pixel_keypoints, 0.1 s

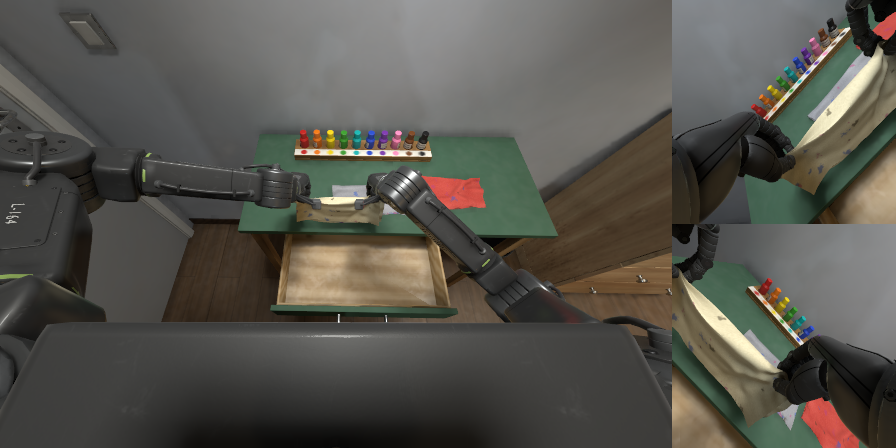R 99 -66 657, 0 46 89, -13 -88 46, 0, tips 14 38 102, 20 48 105, 5 45 104, -9 36 47, -18 35 43. L -87 -67 657, 0 47 88, -16 87 -46, 0, tips 14 -36 102, 20 -48 105, 5 -47 104, -8 -36 47, -18 -35 43. Base. Head 0 62. Camera 1493, 0 -47 -88

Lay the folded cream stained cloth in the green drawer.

R544437483537484485535473485t500510496i498491497m500494497r500500500l501499501 L459436483465483485468473485t500490496i498507497m500505498r500501501l501501501 B500500500 E500500
